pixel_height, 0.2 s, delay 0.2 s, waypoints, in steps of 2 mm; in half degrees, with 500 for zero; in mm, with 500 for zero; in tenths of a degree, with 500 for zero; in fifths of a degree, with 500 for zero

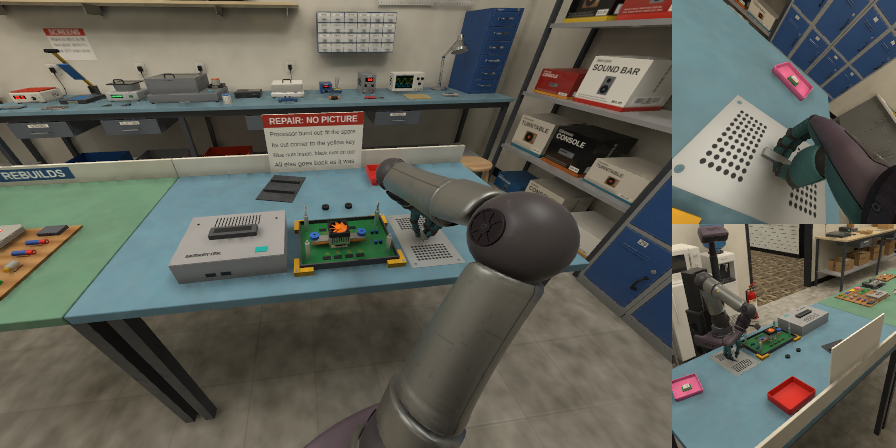R 257 463 568, 6 100 0, 99 -6 9, 9, tips 15 33 124, 24 57 126, 6 58 126, -10 42 56, -22 42 51. Base. Head -24 37. Camera 1341, 0 60 80, 100 0 0

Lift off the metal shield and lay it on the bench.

R422231440500499500520t500490499i500512499m500510499r500499504l501498502 B500500500
